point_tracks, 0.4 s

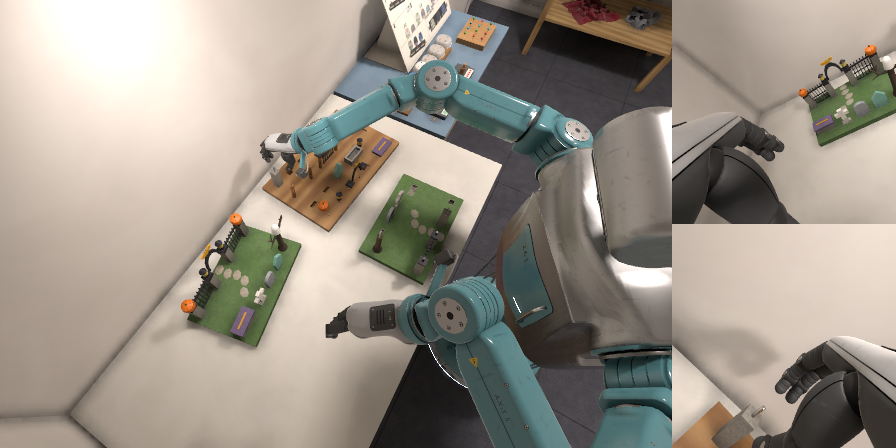R -163 -174 993, -15 36 92, -87 -48 5, 46, tips 15 16 125, 21 77 125, 4 77 125. L 55 177 602, 2 45 89, 100 -1 -2, 96, tips 15 12 123, 21 -106 124, 4 -106 125. Base. Camera 941, -2 -45 -89
0: (277.5, 136.9, 0.883)
1: (287.7, 167.3, 0.992)
2: (267.4, 156.1, 0.995)
3: (0.015, 0.016, 0.125)
4: (0.021, 0.077, 0.125)
5: (0.004, 0.077, 0.125)
10: (372.1, 310.0, 0.495)
11: (401.0, 325.8, 0.601)
12: (333.4, 326.4, 0.603)
13: (0.015, 0.012, 0.123)
14: (0.021, -0.106, 0.124)
15: (0.004, -0.106, 0.125)
base: (0.000, 0.000, 0.000)

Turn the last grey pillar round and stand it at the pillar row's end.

0: (270.0, 139.7, 0.895)
1: (280.2, 169.5, 1.004)
2: (262.1, 156.1, 1.010)
10: (372.1, 310.1, 0.495)
11: (401.0, 325.8, 0.601)
12: (333.4, 326.3, 0.603)
